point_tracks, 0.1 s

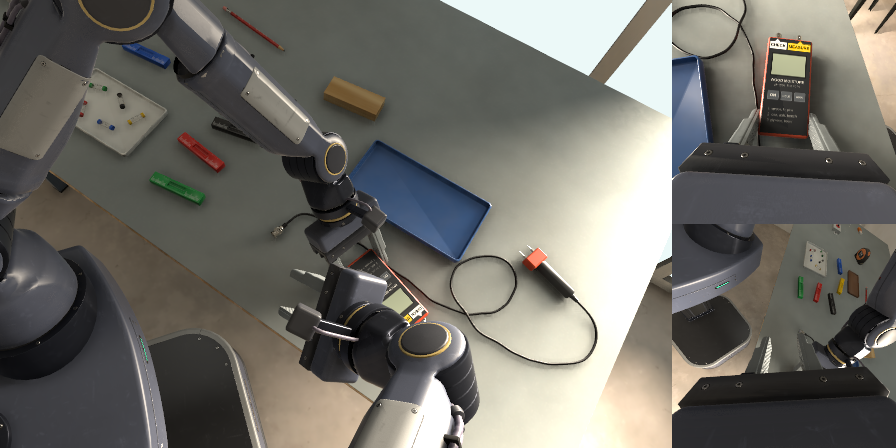R -48 85 583, -57 -18 80, 30 -95 0, 36. L 45 73 789, 33 74 59, -77 57 -29, 65. Camera 1572, 4 -40 -92
0: (356.3, 330.1, 0.487)
1: (288.1, 316.6, 0.583)
2: (302.2, 272.0, 0.583)
10: (338.6, 212.8, 0.718)
11: (342.8, 284.3, 0.777)
12: (382.0, 252.9, 0.801)

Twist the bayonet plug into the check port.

0: (354.5, 324.8, 0.492)
1: (287.3, 314.0, 0.588)
2: (300.5, 269.5, 0.588)
10: (338.8, 211.5, 0.712)
11: (345.4, 281.8, 0.772)
12: (380.3, 253.8, 0.794)
